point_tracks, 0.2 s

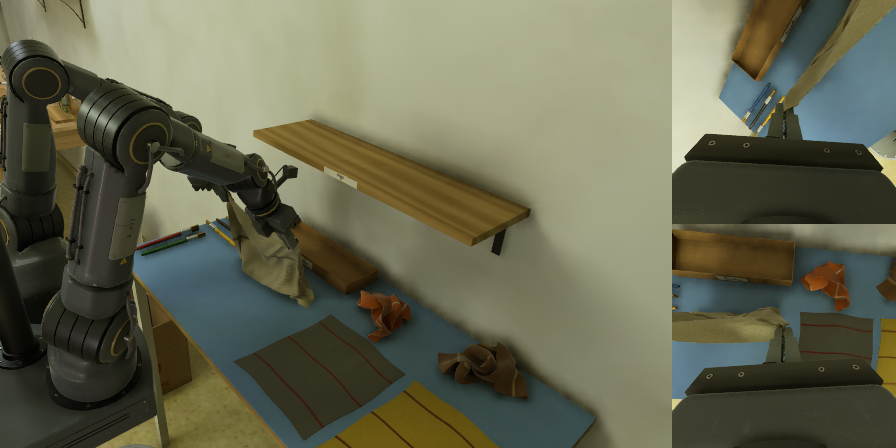R -102 41 1105, 32 62 72, 77 27 -58, 2. L -288 -73 1288, 29 66 69, -28 75 -60, 2. Base. Camera 784, 6 -88 -48
0: (266.6, 206.8, 1.020)
1: (285.7, 239.8, 1.112)
2: (292.7, 242.7, 1.099)
10: (202.8, 160.6, 1.205)
11: (222.8, 198.1, 1.281)
12: (226.2, 192.2, 1.294)
base: (0.000, 0.000, 0.000)

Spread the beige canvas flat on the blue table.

0: (254.7, 222.1, 1.015)
1: (273.5, 255.8, 1.105)
2: (279.8, 258.7, 1.093)
10: (192.2, 173.8, 1.200)
11: (211.6, 211.4, 1.275)
12: (215.0, 205.8, 1.288)
